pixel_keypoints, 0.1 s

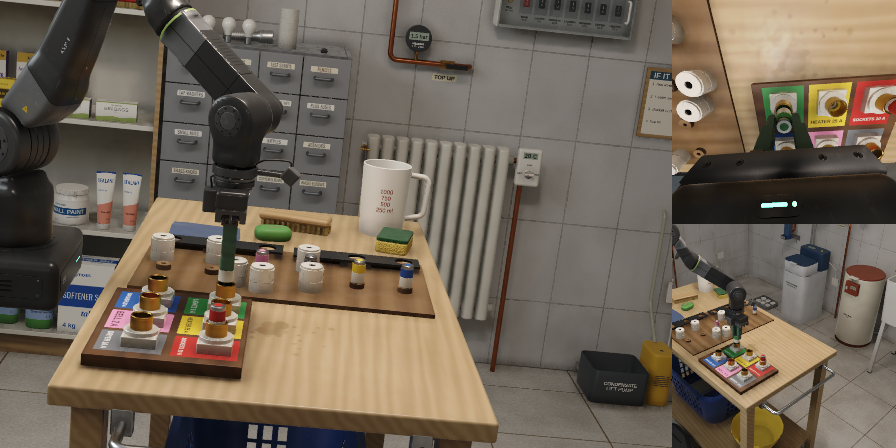R -169 56 1749, -10 96 24, 5 25 -97, 22. Base. Camera 1447, 10 -96 -24

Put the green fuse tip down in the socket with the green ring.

R398444500392553494392558506
